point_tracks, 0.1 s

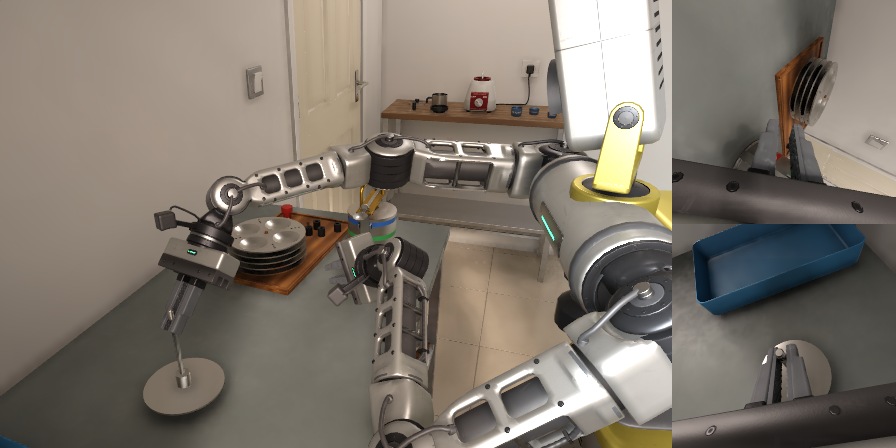R -241 148 740, -34 91 -24, -87 -20 46, 7. L -3 90 925, -49 16 86, -32 -95 -1, 14. Base. Camera 581, -2 -90 -43
0: (204.5, 248.1, 0.769)
1: (178.8, 325.6, 0.734)
2: (165.6, 320.2, 0.746)
10: (369.2, 266.2, 0.822)
11: (330.5, 263.1, 0.925)
12: (336.3, 280.5, 0.925)
base: (0.000, 0.000, 0.000)

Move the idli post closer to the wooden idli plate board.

0: (225.0, 238.6, 0.795)
1: (203.0, 313.1, 0.759)
2: (192.6, 310.0, 0.767)
10: (369.5, 266.2, 0.822)
11: (330.7, 263.1, 0.925)
12: (336.6, 280.5, 0.925)
